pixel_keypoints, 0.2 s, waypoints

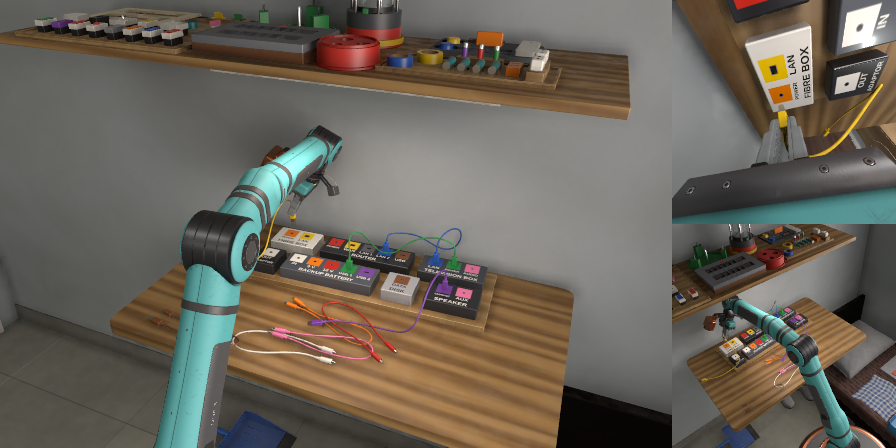R -120 -41 1616, -38 73 56, -36 45 -82, 11. Base. Camera 864, 1 -88 -48

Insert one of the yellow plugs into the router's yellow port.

R499433487484480485482485490 B500500500
